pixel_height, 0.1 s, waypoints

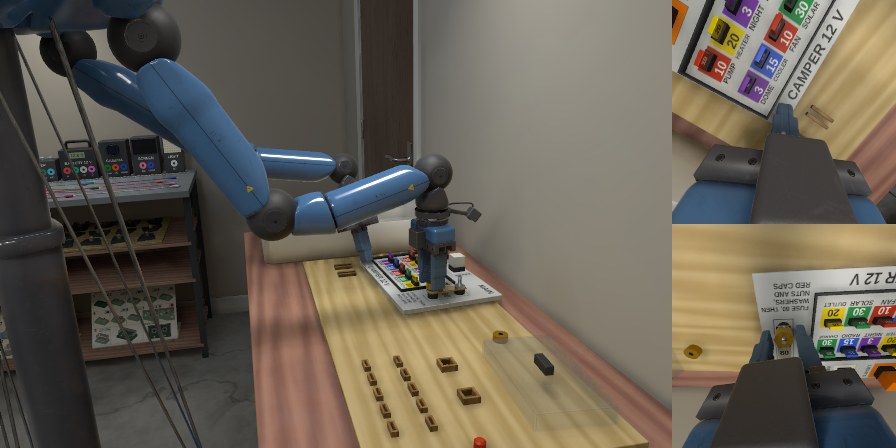R 179 431 1033, 0 100 0, -38 0 92, 35. L 55 453 1249, 21 93 -30, -82 0 -57, 0. Base. Camera 497, -1 28 96, 100 4 0

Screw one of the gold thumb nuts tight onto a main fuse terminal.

R432279065500493500500 L366259035500499500501 B500500500
